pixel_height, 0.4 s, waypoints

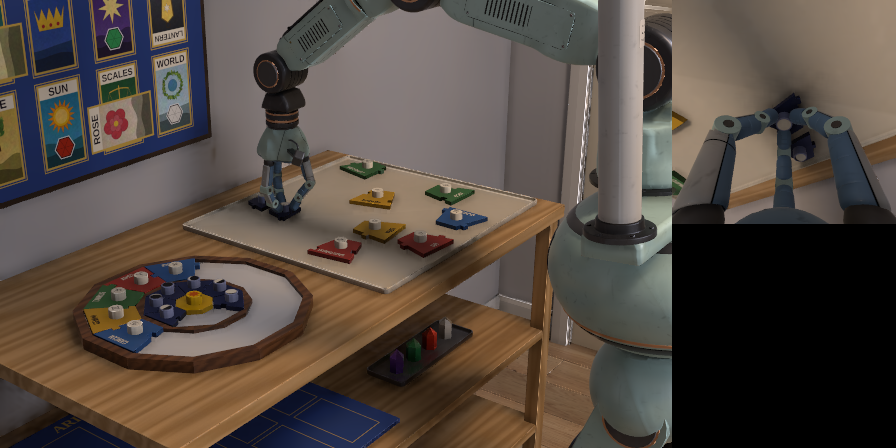R -104 678 1787, 0 100 1, -99 -1 17, 18, tips 0 -17 146, 14 8 146, -16 10 147. Base. Camera 707, 0 37 93, 100 1 0

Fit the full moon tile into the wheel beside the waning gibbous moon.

R284201030500500500482t500508497i489493495m511494495 B500500500
